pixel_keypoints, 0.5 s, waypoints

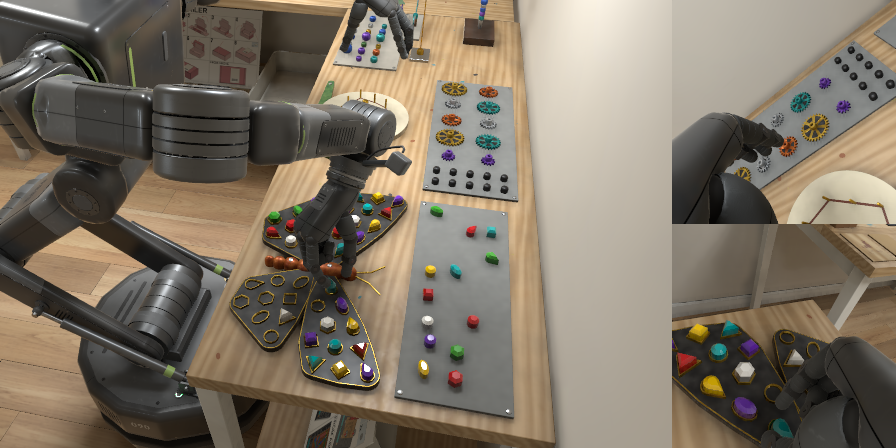R -1 76 842, 19 88 44, -84 38 -39, 10, tips 15 29 124, 15 65 125, 7 43 74, -10 40 66, -21 39 60. L 74 -339 1081, 0 72 69, -98 -14 15, 96, tips 15 12 123, 21 -106 124, 4 -106 125, -13 -107 122, -28 -104 102. Base. Camera 1467, 0 -72 -69

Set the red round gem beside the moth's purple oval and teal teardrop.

R577505427585586470578611455t500500500i499501500m500500500r500500500l501500499 L541147500 B500500500
